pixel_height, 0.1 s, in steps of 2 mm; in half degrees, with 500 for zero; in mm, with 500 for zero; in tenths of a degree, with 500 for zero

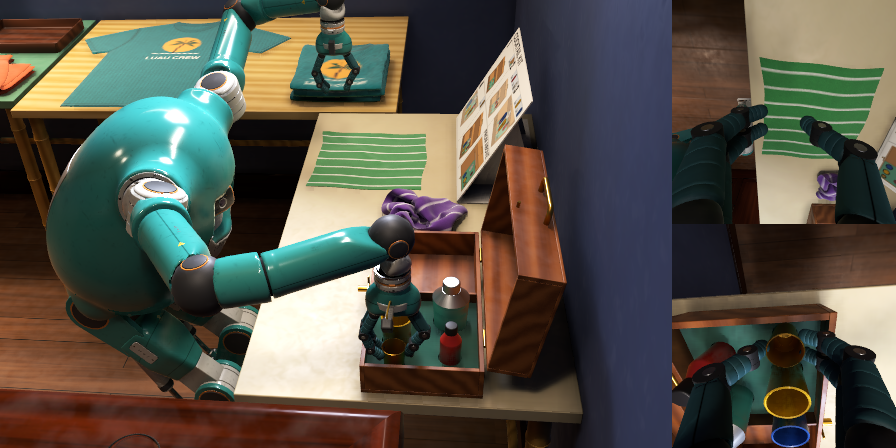R 45 947 975, 0 100 0, -99 0 13, 32, tips 0 -25 145, 12 24 146, -12 25 147. L -49 853 1838, 0 100 0, 99 0 -12, 35, tips 0 27 145, 12 -26 146, -12 -26 146. Base. Camera 1825, -3 57 82, 100 6 0

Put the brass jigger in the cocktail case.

R393346441500500500486t500502499i500499500m500498499 L339087481500500500501t500500500i500500500m500500500
